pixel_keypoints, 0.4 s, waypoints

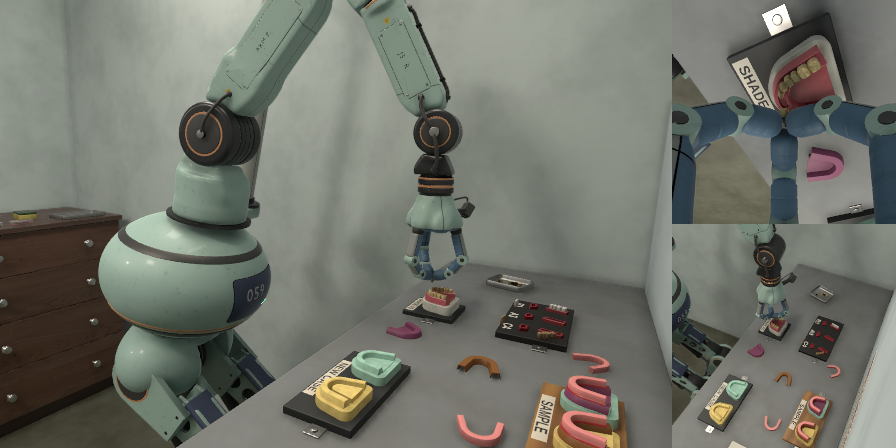R 167 96 791, -1 98 18, 11 18 -98, 4, tips 0 -10 133, 9 5 133, -8 5 132. Base. Camera 1008, 2 -99 -16

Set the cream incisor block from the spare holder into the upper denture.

R594486504588584501591588507t500503498i497497497m502499499 B500500500
